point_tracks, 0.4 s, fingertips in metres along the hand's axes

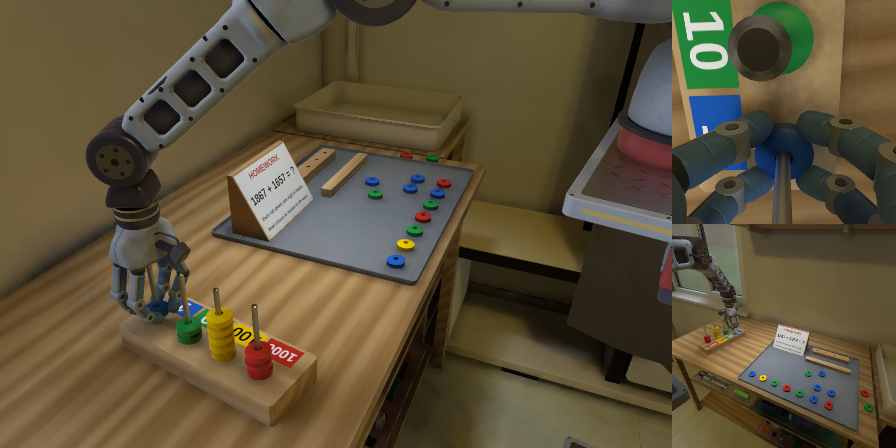R -274 124 823, 0 87 49, -54 41 -74, 13, tips 20 -14 146, 18 15 146, -18 15 146, -18 -15 146. Base. Camera 587, 1 -87 -49
0: (141.4, 236.8, 0.764)
1: (163.5, 298.9, 0.835)
2: (146.6, 310.2, 0.811)
3 thumb: (0.020, -0.014, 0.146)
4 index: (0.018, 0.015, 0.146)
5 middle: (-0.018, 0.015, 0.146)
6 ring: (-0.018, -0.015, 0.146)
base: (0.000, 0.000, 0.000)

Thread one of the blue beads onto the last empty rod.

0: (135.5, 199.6, 0.737)
1: (165.0, 263.3, 0.817)
2: (134.3, 282.0, 0.774)
3 thumb: (0.019, -0.027, 0.146)
4 index: (0.018, 0.027, 0.146)
5 middle: (-0.018, 0.027, 0.146)
6 ring: (-0.018, -0.026, 0.146)
